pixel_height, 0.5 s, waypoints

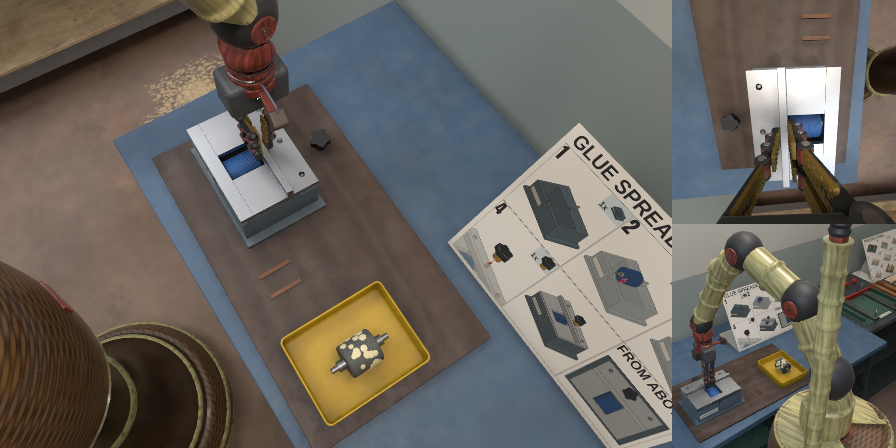R -98 709 435, -3 100 -1, -85 -3 -53, 12. Camera 832, 3 92 38, 100 -4 0

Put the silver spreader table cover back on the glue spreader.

R260143116500500500489
